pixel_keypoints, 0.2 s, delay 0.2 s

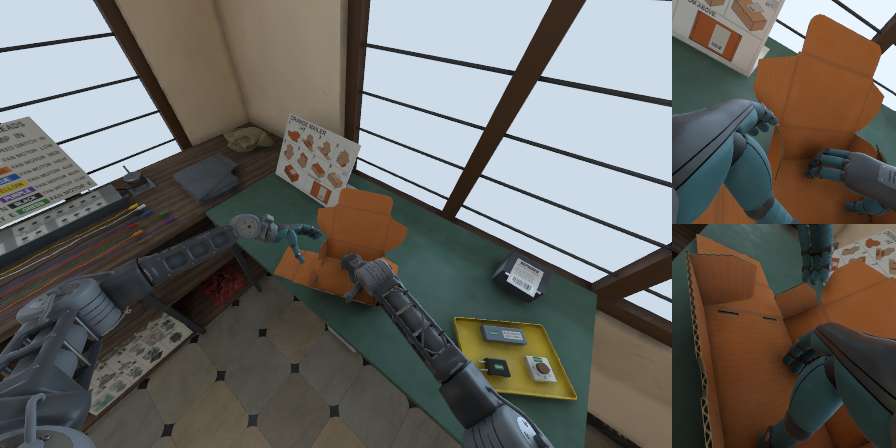R 55 184 774, 9 59 80, -48 -68 56, 83, tips 14 -3 124, 21 97 125, 4 93 125, -13 95 122. L -77 79 741, 73 67 15, -29 49 -82, 96, tips 15 26 114, 21 -121 115, 4 -121 116, -13 -122 112. Base. Camera 725, 0 -65 -76

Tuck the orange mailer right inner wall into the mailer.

R514559510523598514509568503t501505501i500496501m500500500r500501500 L456502493477554493489523494t500503498i500498498m500498498r500498499 B500500500
